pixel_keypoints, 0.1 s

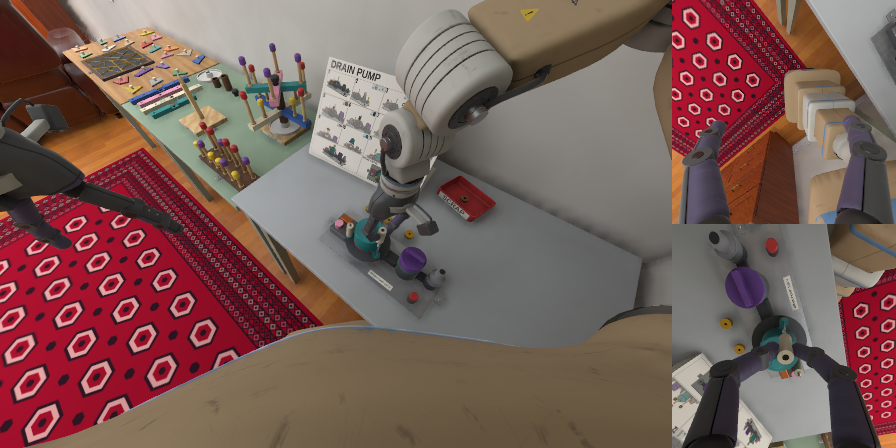R 99 18 467, 2 53 85, -88 41 -24, 10, tips 0 -12 145, 0 15 146. L -302 13 308, 2 54 84, 99 -13 6, 126, tips 0 75 146, 0 -74 147. Base. Camera 567, -2 -54 -84

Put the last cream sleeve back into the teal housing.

R557463526550512518542518524t500511495i500482493 L171416500 B500500500
